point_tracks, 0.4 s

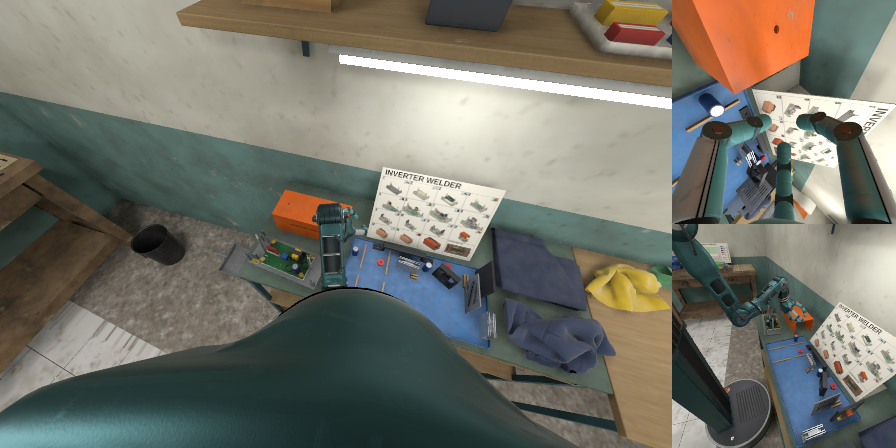R 72 2 801, 56 -10 82, 60 -64 -48, 35, tips 0 -26 152, 22 13 152, -23 13 152. Base. Camera 843, 0 -54 -84
0: (336.6, 227.5, 0.702)
1: (350.3, 228.5, 0.814)
2: (360.3, 218.6, 0.787)
3: (0.000, -0.026, 0.152)
4: (0.022, 0.013, 0.152)
5: (-0.023, 0.013, 0.152)
base: (0.000, 0.000, 0.000)

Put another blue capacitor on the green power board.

0: (343.2, 225.5, 0.704)
1: (356.5, 230.6, 0.814)
2: (369.8, 227.0, 0.782)
